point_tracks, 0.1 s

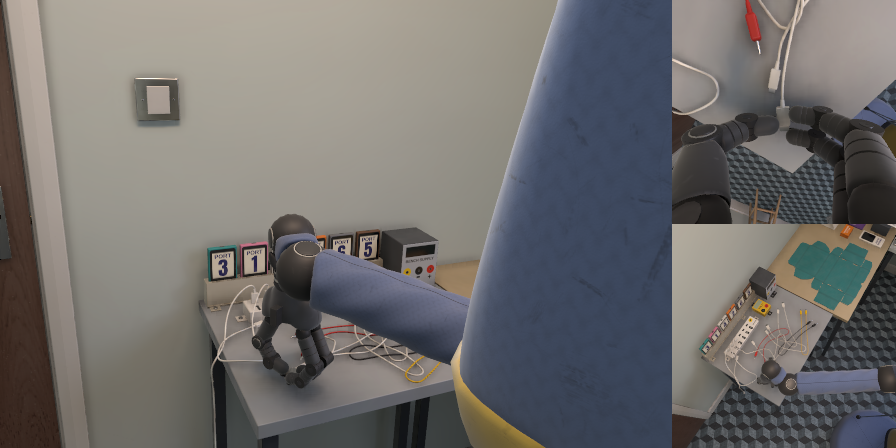R -82 271 1021, -4 95 31, 84 20 -50, 9, tips 0 -17 158, 15 15 160, -15 14 160. Base. Camera 602, 4 -95 -31
0: (290.0, 314.5, 0.983)
1: (282.7, 372.3, 1.028)
2: (295.7, 377.7, 1.014)
3: (0.000, -0.017, 0.158)
4: (0.015, 0.015, 0.160)
5: (-0.015, 0.014, 0.160)
base: (0.000, 0.000, 0.000)

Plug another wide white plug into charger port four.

0: (294.5, 321.6, 0.975)
1: (288.1, 381.1, 1.015)
2: (298.2, 384.1, 1.008)
3: (0.000, -0.014, 0.157)
4: (0.015, 0.013, 0.159)
5: (-0.015, 0.011, 0.159)
